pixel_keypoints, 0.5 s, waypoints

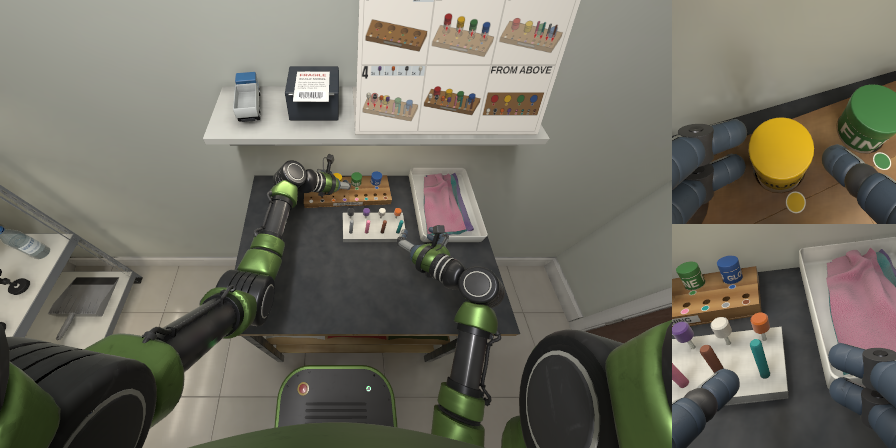R 224 28 760, 2 -44 90, 100 3 -1, 54, tips 0 -36 146, 12 35 146, -12 35 146. L 1 -154 963, 29 -23 93, 91 36 -19, 46, tips 0 32 146, 12 -31 147, -12 -31 146. Base. Head 0 57. Camera 787, 0 -54 -84

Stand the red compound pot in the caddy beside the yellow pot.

R593550500566513500596514500t500500500i500500500m500500500 L480437449503438454483427457t500504500i500496500m500496500 B500499500 E498499
